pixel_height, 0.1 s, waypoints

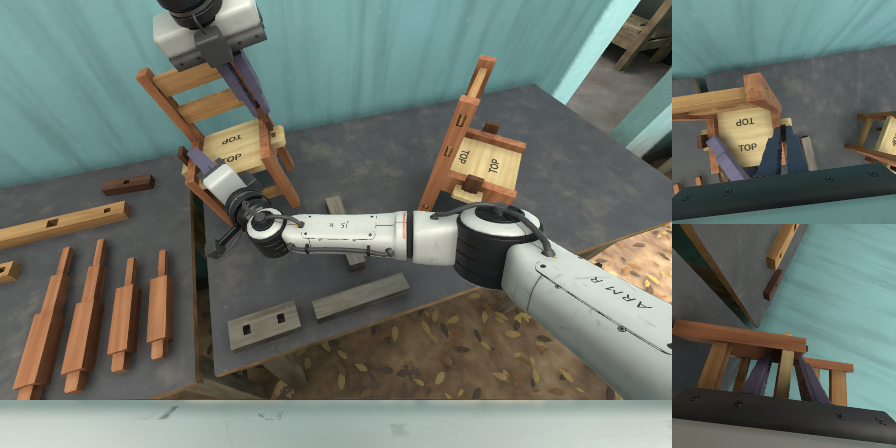R -267 388 429, -66 13 74, -25 -97 -5, 39. L -136 279 457, 18 94 30, 95 -24 19, 9. Base. Head 0 54. Camera 524, 0 81 58, 100 0 0

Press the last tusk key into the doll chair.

R202162138502499499490 L263117220500501500492 B500500500 E496497
